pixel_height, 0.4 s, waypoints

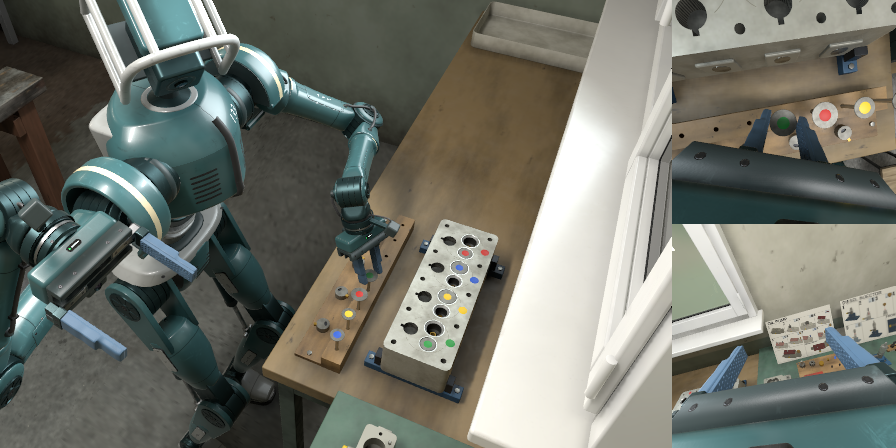R -191 554 410, 85 27 -45, -47 2 -88, 110. L 99 1044 876, 23 94 -25, -73 0 -68, 36. Base. Camera 1142, 2 71 70, 100 -2 0

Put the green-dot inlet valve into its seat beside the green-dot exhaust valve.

L370267114500500500494 B500500500
